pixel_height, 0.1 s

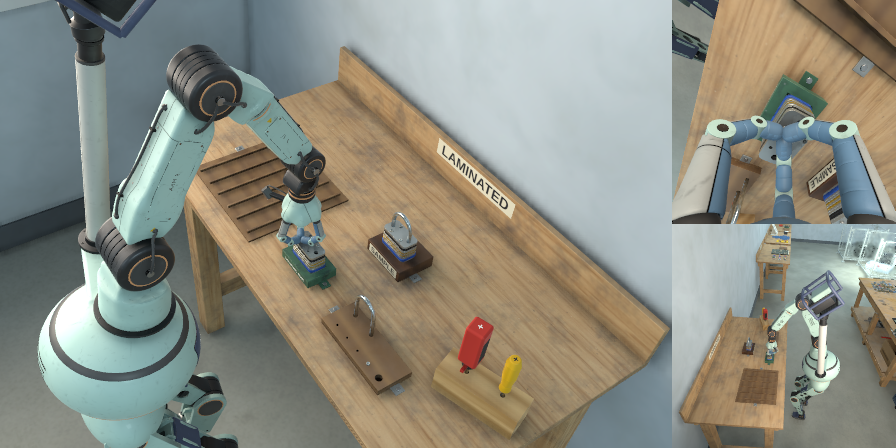R -20 1242 1157, 0 100 0, 84 0 55, 1, tips 0 -10 132, 6 3 130, -8 5 132. Base. Camera 1317, 4 71 70, 100 -5 0

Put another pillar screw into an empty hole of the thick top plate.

R300240073500500500509t500495501i506504502m496503500 B500500500
